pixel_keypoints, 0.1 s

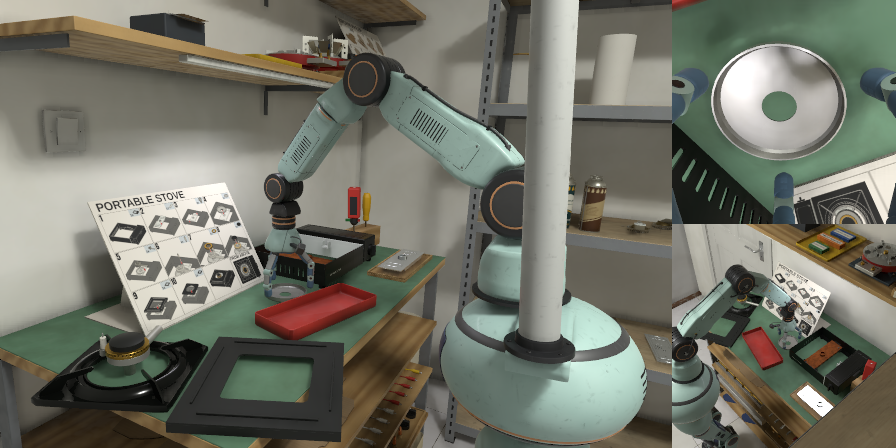R -135 153 1178, -2 97 23, -100 -1 -5, 117, tips 0 -66 147, 58 33 146, -57 33 146. Base. Camera 443, 4 -98 -22

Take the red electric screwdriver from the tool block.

R447518499473585499423584500t500505500i494497500m506497500 B500500500
